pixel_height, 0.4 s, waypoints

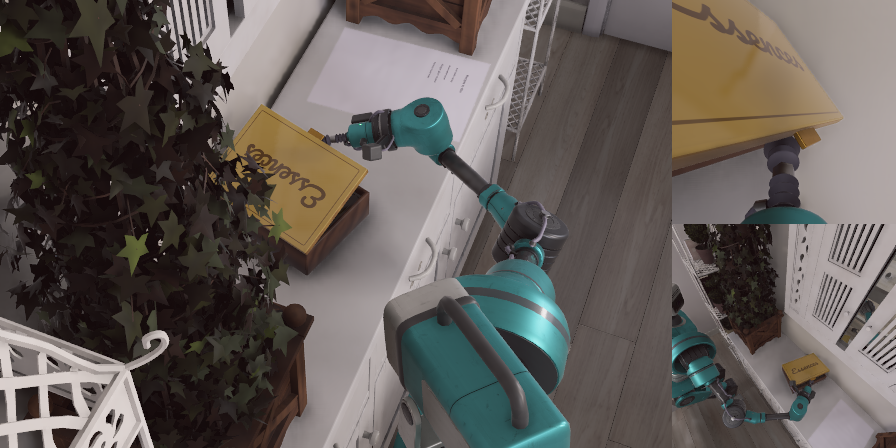R -36 1426 1236, -95 30 6, -27 -93 26, 40. Camera 1539, -1 80 60, 100 1 0

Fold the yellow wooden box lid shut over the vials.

R326152070498511478500
